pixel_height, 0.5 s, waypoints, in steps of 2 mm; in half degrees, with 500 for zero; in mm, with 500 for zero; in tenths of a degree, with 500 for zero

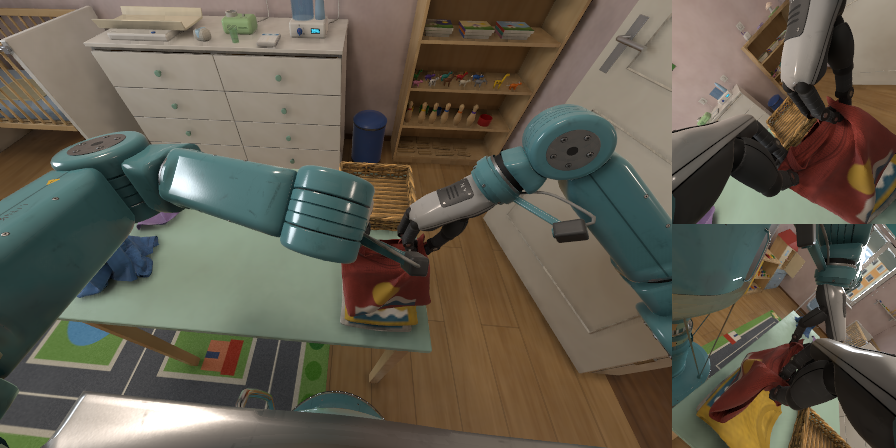R 142 360 230, 0 100 0, -100 0 3, 1, tips 18 41 125, 20 59 124, 3 53 126. L 30 360 237, 1 100 0, -21 0 -98, 1, tips 13 -31 124, 22 -47 124, 3 -47 126. Base. Camera 1375, 0 79 61, 100 0 0

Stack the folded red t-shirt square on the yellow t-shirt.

R416268481500482500499t500522491i500489496m501492495 L354262481500481501499t504476492i497513494m502508496 B500500500
